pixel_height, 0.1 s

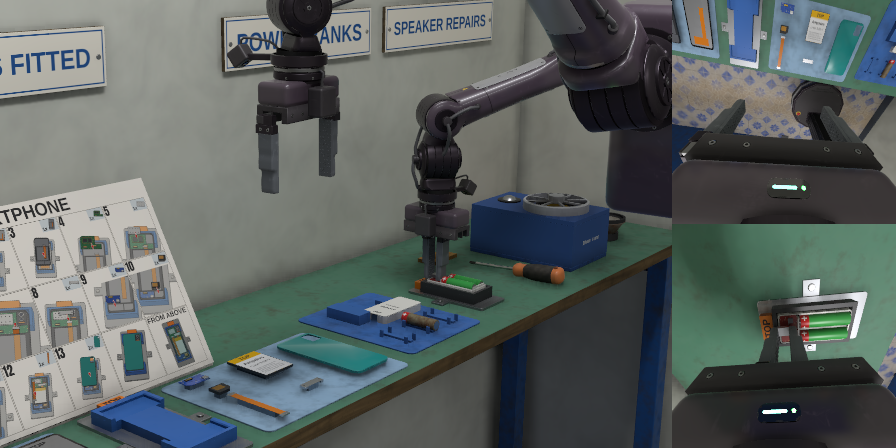R 182 579 1901, 0 100 0, 77 0 -64, 14. L -44 286 1357, 0 100 0, 56 0 83, 110. Base. Camera 614, 0 25 97, 100 -1 0

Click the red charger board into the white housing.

R434278024500500500493 L298174327500500500500 B500500500
